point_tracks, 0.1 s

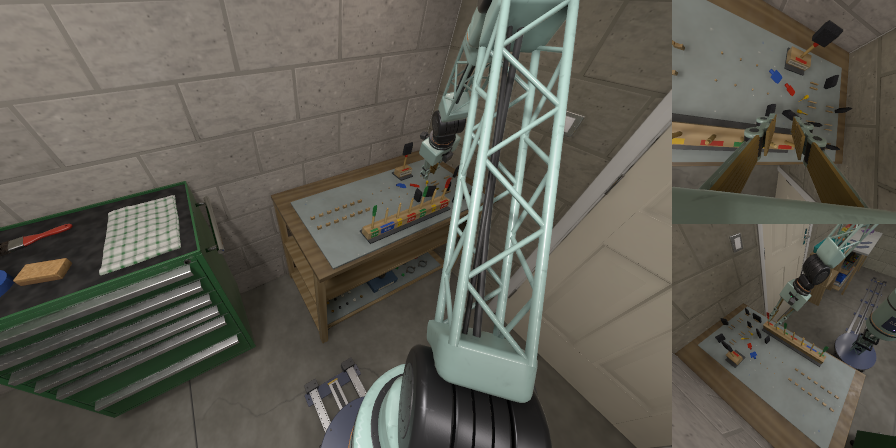R 427 -238 1158, 16 30 94, 81 -59 5, 33. Base. Camera 860, 0 -72 -70
0: (433.7, 156.6, 1.045)
1: (423.8, 174.2, 1.156)
2: (432.9, 167.5, 1.159)
base: (0.000, 0.000, 0.000)

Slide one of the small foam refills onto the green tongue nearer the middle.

0: (429.6, 157.0, 1.099)
1: (421.3, 176.9, 1.202)
2: (430.2, 171.2, 1.207)
